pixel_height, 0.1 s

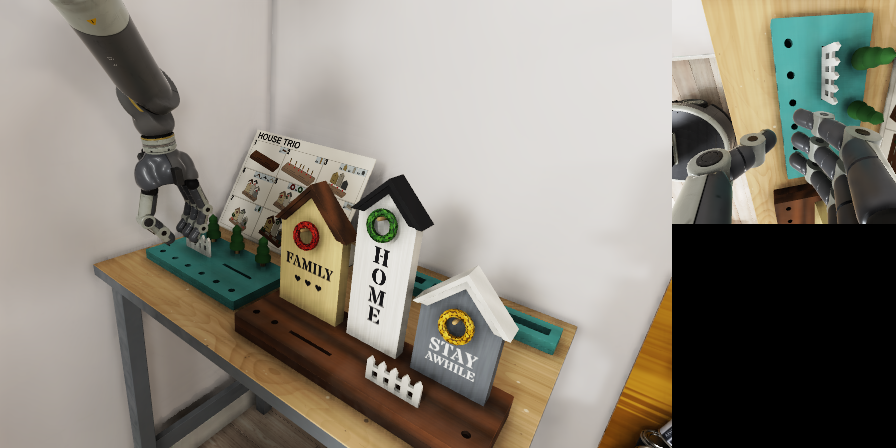R -301 370 804, 9 99 9, 71 -13 69, 17, tips 0 -21 176, 30 19 178, 0 19 178, -30 19 178. Base. Camera 492, 3 38 93, 100 -8 0

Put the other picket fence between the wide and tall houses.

R177230122500500500501t500500500i500500500m500500500r500500500 B518500510
